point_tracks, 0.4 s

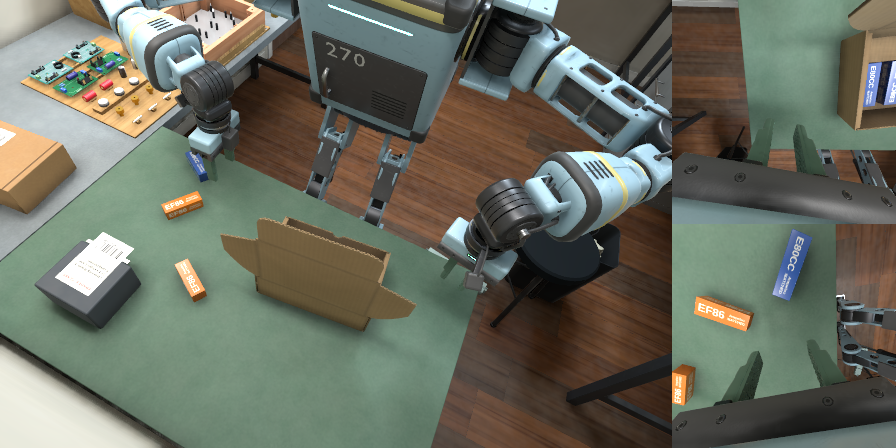R -255 -131 889, -12 56 82, 39 -73 56, 58. L 220 99 738, -12 57 81, -78 -56 28, 26. Base. Camera 777, 12 -57 -82
0: (213.2, 122.8, 0.791)
1: (210.5, 175.9, 0.867)
2: (229.7, 153.1, 0.911)
10: (481.4, 242.5, 0.640)
11: (443.6, 269.3, 0.744)
12: (465.1, 284.3, 0.732)
base: (0.000, 0.000, 0.000)

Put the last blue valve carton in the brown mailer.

0: (186.7, 104.7, 0.830)
1: (180.2, 152.6, 0.911)
2: (211.4, 139.9, 0.945)
10: (481.4, 242.5, 0.640)
11: (443.7, 269.4, 0.744)
12: (465.2, 284.4, 0.732)
